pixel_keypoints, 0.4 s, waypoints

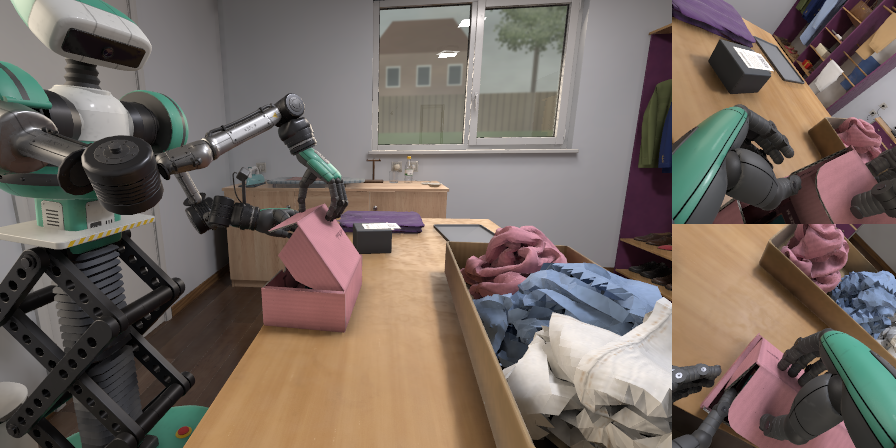R -39 -30 810, -21 94 28, 97 23 -5, 53, tips 16 11 125, 21 79 125, 4 79 125, -12 73 121, -27 75 109. L -57 11 882, 85 34 -40, -45 11 -88, 20, tips 15 -28 125, 20 -62 125, 4 -64 126, -12 -59 121, -28 -64 110. Base. Camera 1131, -1 -98 -21

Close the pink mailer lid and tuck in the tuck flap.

R491402503469477503493485503t500506500i500497500m500498500r500500500l500501500 L444464565468492540488486584t501529499i500470500m500474500r500467500l501473499 B500500500
